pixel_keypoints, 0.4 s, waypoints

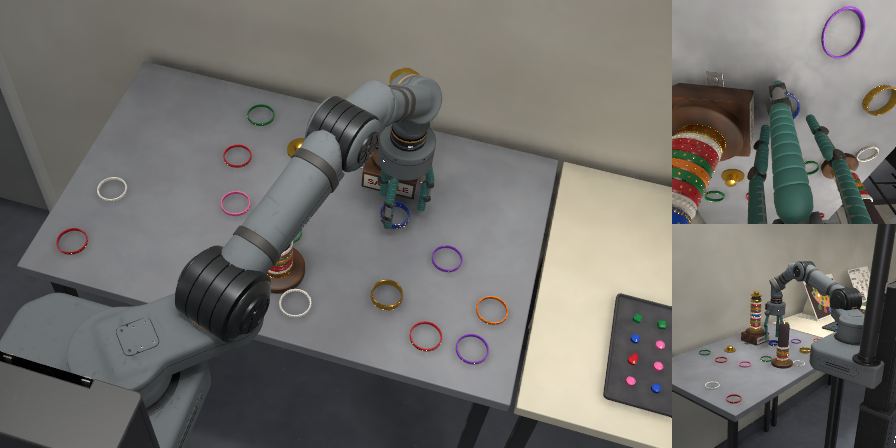R 120 -35 1698, -3 59 81, 55 68 -48, 76. Base. Camera 1388, 3 -59 -81

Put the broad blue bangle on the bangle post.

R565423510548461507571500513 B500500500
